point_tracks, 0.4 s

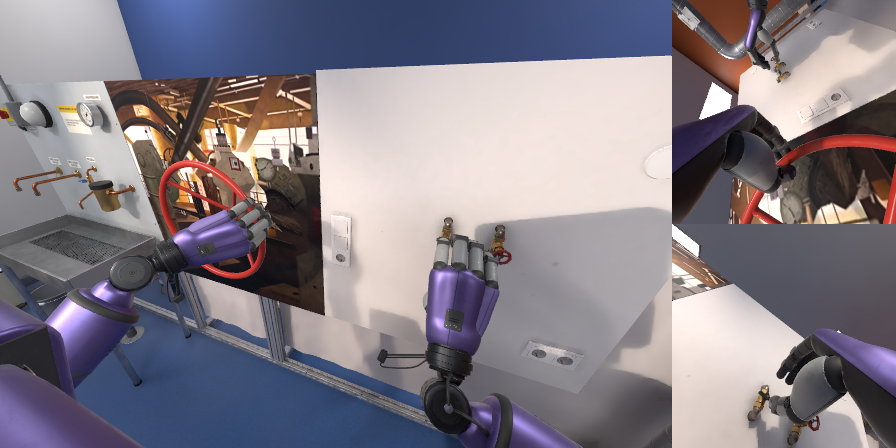R 296 86 674, 37 -43 82, -1 -89 -46, 43, tips 26 47 217, 37 116 219, 7 116 219, -22 117 213, -48 121 191. L -261 -10 815, 22 -46 86, -95 8 29, 12, tips 26 -64 216, 37 -102 219, 7 -102 218, -22 -98 212, -48 -101 191. Camera 1559, -1 -89 -46
0: (443.6, 282.6, 0.575)
1: (441.8, 264.0, 0.689)
2: (446.3, 245.0, 0.660)
3: (0.026, 0.047, 0.217)
4: (0.037, 0.116, 0.219)
5: (0.007, 0.116, 0.219)
6: (-0.022, 0.117, 0.213)
7: (-0.048, 0.121, 0.191)
10: (234.6, 238.7, 0.712)
11: (251.2, 220.4, 0.820)
12: (259.7, 219.6, 0.811)
13: (0.026, -0.064, 0.216)
14: (0.037, -0.102, 0.219)
15: (0.007, -0.102, 0.218)
16: (-0.022, -0.098, 0.212)
17: (-0.048, -0.101, 0.191)

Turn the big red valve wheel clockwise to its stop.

0: (443.4, 282.5, 0.576)
1: (441.6, 263.9, 0.689)
2: (446.1, 244.9, 0.660)
4: (0.037, 0.115, 0.219)
5: (0.007, 0.115, 0.219)
10: (240.3, 270.1, 0.765)
11: (257.0, 247.1, 0.867)
12: (262.2, 249.0, 0.865)
13: (0.031, -0.093, 0.205)
14: (0.036, -0.084, 0.213)
15: (0.007, -0.095, 0.215)
16: (-0.021, -0.094, 0.210)
